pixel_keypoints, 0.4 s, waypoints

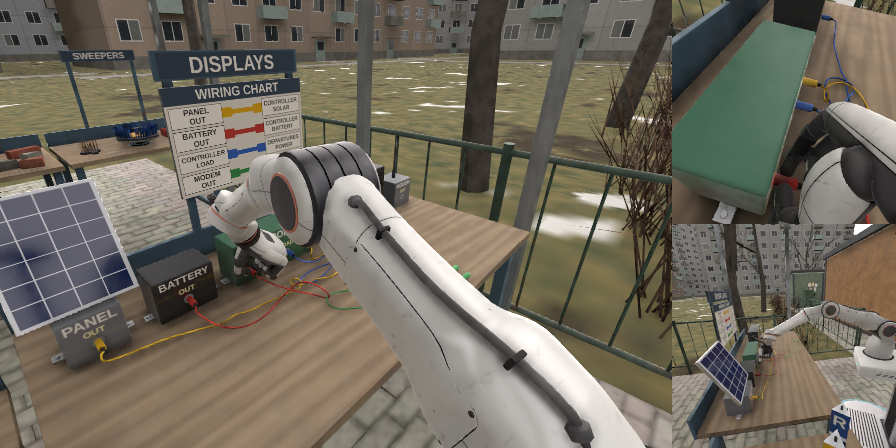R -235 139 988, -40 74 54, 73 -11 68, 1, tips 22 51 155, 26 82 157, 10 64 89, -14 61 80, -31 60 72. Base. Camera 594, -1 -90 -44

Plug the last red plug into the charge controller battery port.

R433514472416564472425561478t501495500i499507500m500497508r500497504l500497504
